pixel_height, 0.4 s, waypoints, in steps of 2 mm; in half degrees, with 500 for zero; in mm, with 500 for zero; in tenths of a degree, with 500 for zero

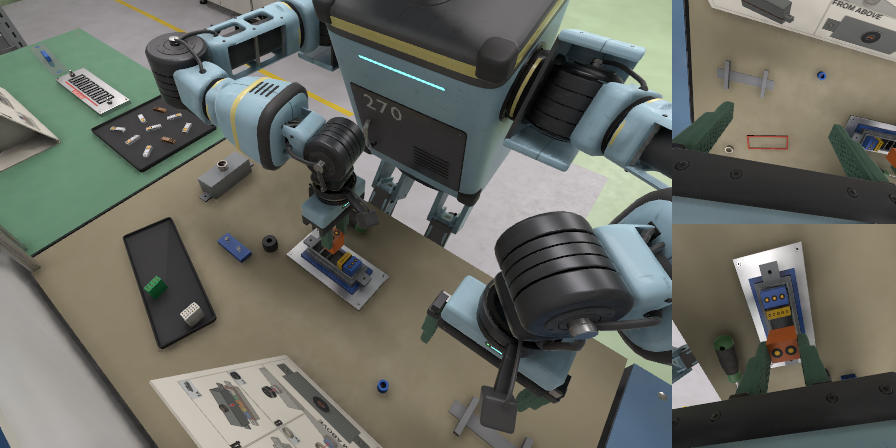R -8 545 405, -1 100 0, -64 -1 -77, 31. L 159 438 135, 0 100 0, -76 0 65, 110. Base. Camera 1504, -1 78 62, 100 1 0

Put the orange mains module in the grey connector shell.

R335240472499501500469 L472363533 B500500500
